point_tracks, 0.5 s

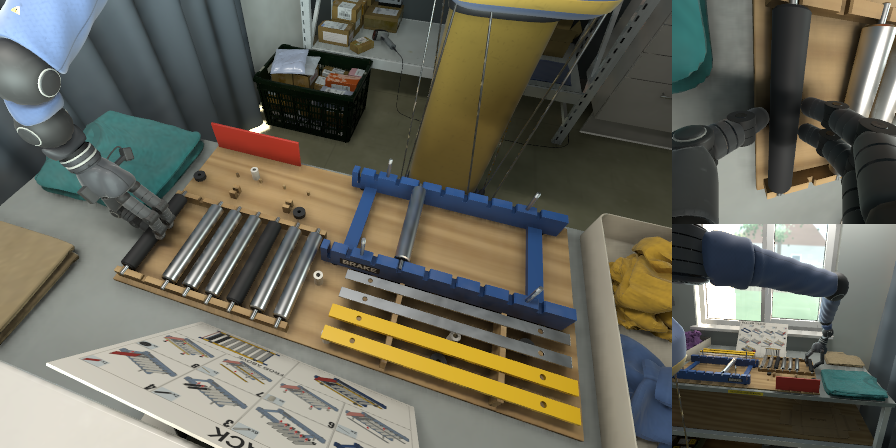R -404 4 752, 31 65 70, 90 5 -44, 32, tips 0 -27 177, 15 27 178, -15 27 179. Base. Camera 653, 0 -59 -81
0: (110.0, 185.3, 0.668)
1: (144.3, 224.0, 0.763)
2: (159.7, 225.2, 0.741)
3: (0.000, -0.027, 0.177)
4: (0.015, 0.027, 0.178)
5: (-0.015, 0.027, 0.179)
base: (0.000, 0.000, 0.000)

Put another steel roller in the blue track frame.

0: (103.6, 178.1, 0.653)
1: (139.2, 218.5, 0.749)
2: (155.3, 219.6, 0.725)
3: (0.000, -0.029, 0.177)
4: (0.015, 0.026, 0.178)
5: (-0.015, 0.028, 0.179)
